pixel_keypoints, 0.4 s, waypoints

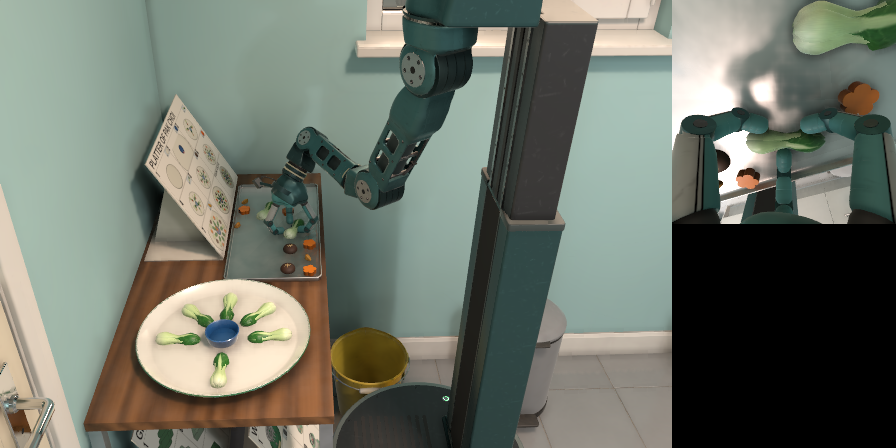R -118 16 1713, -1 84 54, 80 -31 51, 40, tips 0 -28 137, 25 14 136, -24 14 136. Base. Camera 935, 1 -84 -54

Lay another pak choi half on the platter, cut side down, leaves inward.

R453449500445513502462504499t500505500i494497500m501500500 B500500501
